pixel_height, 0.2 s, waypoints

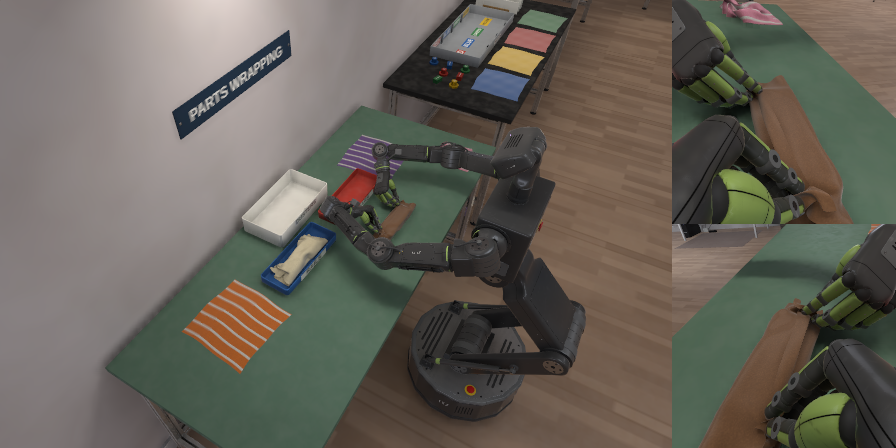R 230 1374 1411, 57 74 -36, -53 0 -85, 0, tips 14 40 125, 22 51 126, 4 52 126, -13 47 121, -27 49 110. L 143 1373 1268, 58 73 -36, -53 0 -85, 0, tips 16 -37 126, 23 -51 126, 4 -52 127, -13 -47 122, -27 -49 109. Base. Camera 1407, -1 73 69, 100 1 0

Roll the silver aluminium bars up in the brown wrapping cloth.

R396201033t502512495i499496498m500501498r500507501l499505501 L376228033500500500500t500487495i498504498m500502497r499493500l498494502
